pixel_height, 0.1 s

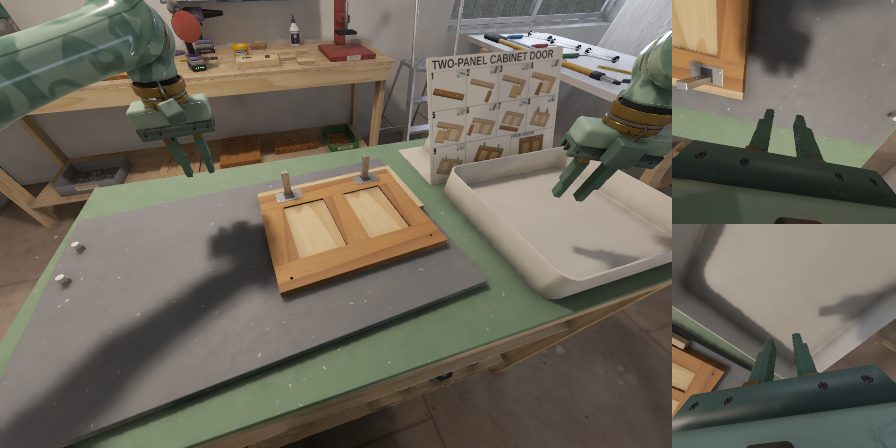R 426 284 350, 0 100 0, 95 0 -33, 24. L -264 269 404, 0 100 0, -94 0 -34, 28. Base. Head 0 47. Camera 417, 0 73 69, 100 0 0

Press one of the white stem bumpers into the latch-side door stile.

R570190134 L161174147499500500500 B500500500
